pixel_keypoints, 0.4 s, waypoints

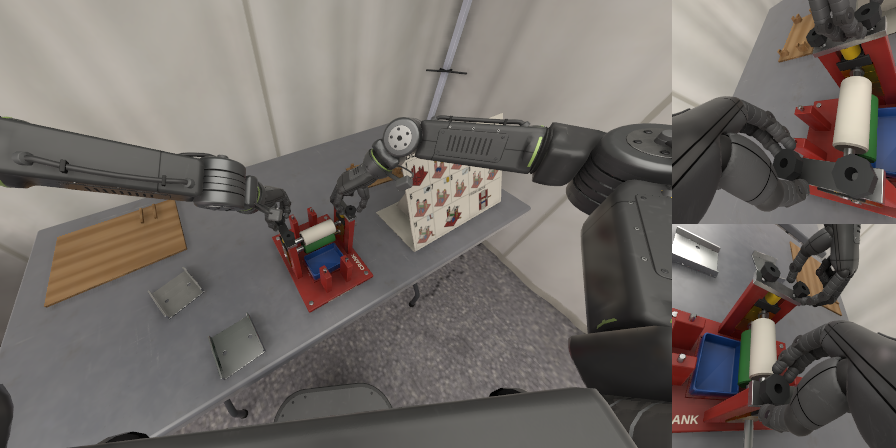R 35 -37 553, 2 64 77, -100 2 1, 29, tips 13 19 104, 20 60 105, 5 60 105, -8 33 55, -18 33 49. L -131 -8 533, -1 66 75, -30 72 -63, 28, tips 13 -19 104, 20 -60 105, 5 -60 105, -8 -34 55, -18 -33 49. Base. Camera 1333, 0 -64 -77

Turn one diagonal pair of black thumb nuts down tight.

R516414499520473510506480488t500505500i500494500m500494500r500501501l501500501 L431429497443499506442481495t500495500i500505500m500506500r500500501l500500500 B500500500
